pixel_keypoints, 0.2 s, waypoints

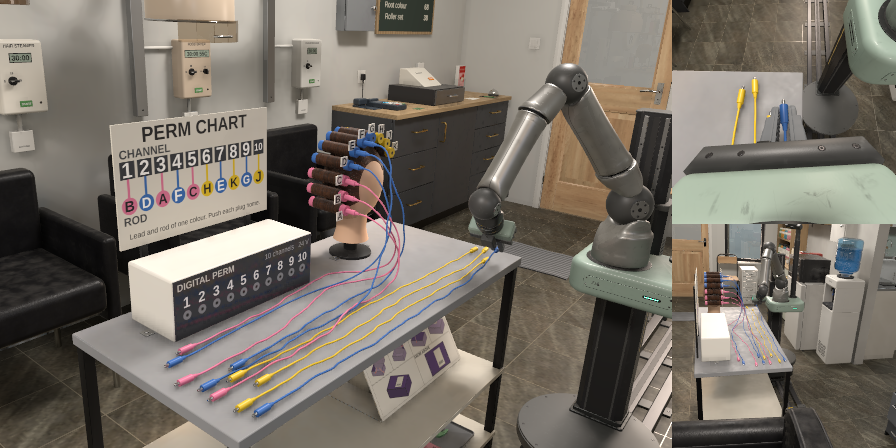R 440 61 1666, 35 49 80, 85 20 -49, 12. Base. Camera 1429, 4 -95 -32

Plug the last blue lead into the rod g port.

R654435460642469465650470474
